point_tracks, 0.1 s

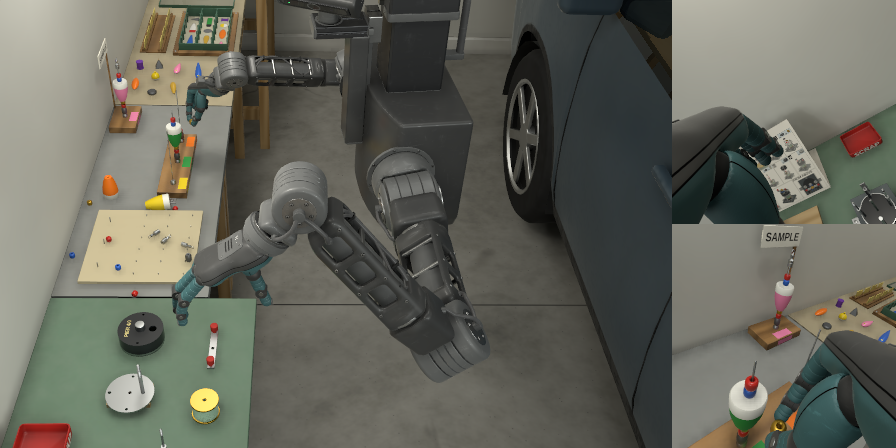R -390 -285 2182, -32 83 46, -53 -56 64, 3, tips 15 33 124, 16 58 126, 6 44 70, -10 41 61. L -158 112 1148, -4 76 65, 99 -7 14, 96, tips 15 12 123, 21 -106 124, 4 -106 125, -13 -107 122. Base. Camera 1389, 4 -76 -65
0: (201.7, 77.6, 2.127)
1: (192.8, 120.0, 2.175)
2: (189.3, 116.0, 2.189)
3: (0.015, 0.033, 0.124)
4: (0.016, 0.058, 0.126)
5: (0.006, 0.044, 0.070)
6: (-0.010, 0.041, 0.061)
10: (219.2, 238.5, 1.070)
11: (264.7, 297.9, 1.156)
12: (182.8, 304.7, 1.140)
13: (0.015, 0.012, 0.123)
14: (0.021, -0.106, 0.124)
15: (0.004, -0.106, 0.125)
16: (-0.013, -0.107, 0.122)
base: (0.000, 0.000, 0.000)

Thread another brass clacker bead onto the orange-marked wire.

0: (203.9, 61.5, 2.154)
1: (194.8, 103.4, 2.203)
2: (191.7, 100.0, 2.216)
3: (0.016, 0.037, 0.123)
4: (0.017, 0.054, 0.125)
5: (0.006, 0.044, 0.069)
10: (219.2, 238.5, 1.071)
11: (264.7, 297.9, 1.157)
12: (182.9, 304.7, 1.141)
